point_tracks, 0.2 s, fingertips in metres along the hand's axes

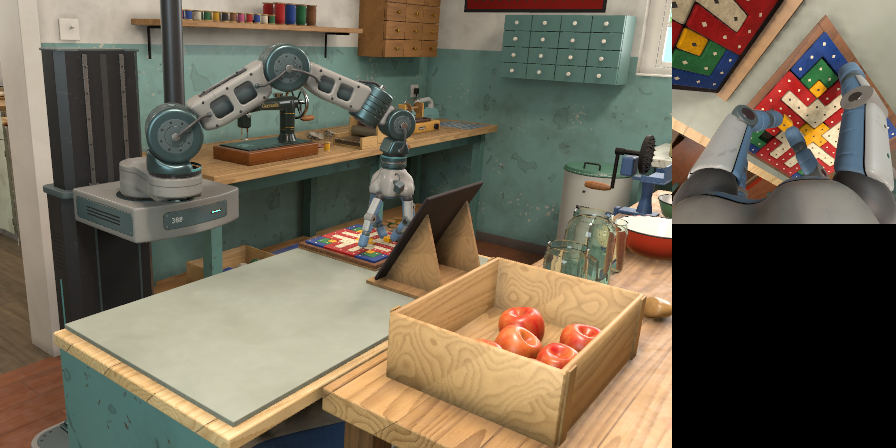R 126 21 1533, -4 96 28, -75 -22 63, 12, tips 0 -16 157, 98 0 156, 0 16 158, -97 0 156. Base. Camera 507, 3 -96 -28
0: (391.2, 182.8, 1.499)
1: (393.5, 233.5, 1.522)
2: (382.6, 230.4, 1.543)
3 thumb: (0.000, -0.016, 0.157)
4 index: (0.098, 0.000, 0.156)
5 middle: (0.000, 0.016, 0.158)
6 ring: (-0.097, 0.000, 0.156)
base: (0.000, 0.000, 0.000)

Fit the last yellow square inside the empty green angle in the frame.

0: (398.2, 181.7, 1.531)
1: (398.8, 230.8, 1.559)
2: (391.9, 229.0, 1.571)
3 thumb: (0.000, -0.009, 0.155)
4 index: (0.097, 0.000, 0.156)
5 middle: (0.000, 0.005, 0.152)
6 ring: (-0.098, 0.000, 0.156)
base: (0.000, 0.000, -0.001)
